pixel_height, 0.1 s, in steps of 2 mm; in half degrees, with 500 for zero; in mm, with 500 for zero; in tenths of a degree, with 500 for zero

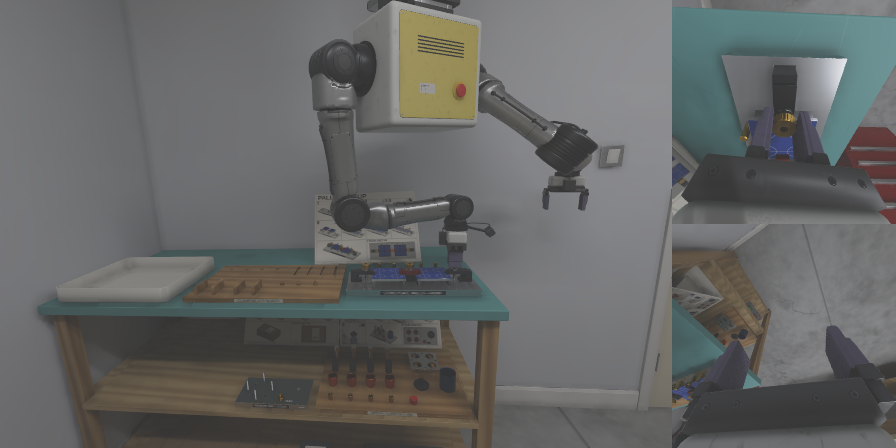R 781 191 1086, -1 100 0, 93 1 -37, 94. L 354 325 936, 0 100 0, -25 0 -97, 27. Base. Camera 1228, -1 20 98, 100 4 0

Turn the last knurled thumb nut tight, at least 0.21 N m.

R563205519500500500500 L454261451500543500510 B500500500
